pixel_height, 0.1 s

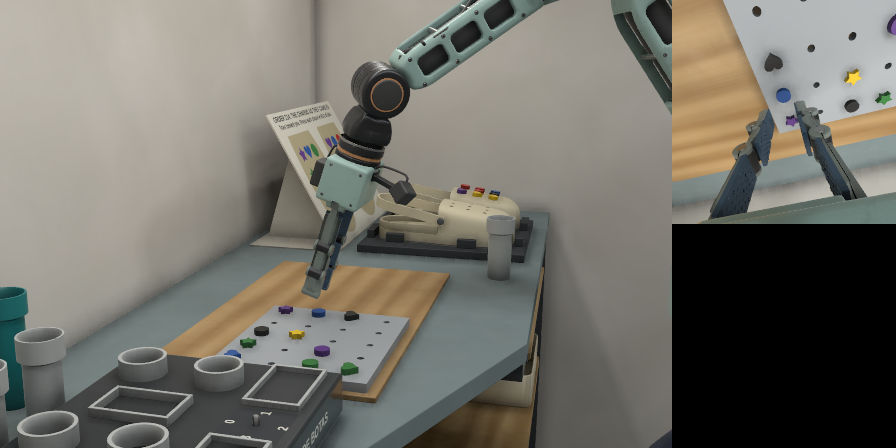R -25 325 1128, -30 95 10, -29 1 -96, 30. Base. Camera 401, 0 21 98, 100 0 0

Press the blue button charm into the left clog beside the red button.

R318286062500500501500
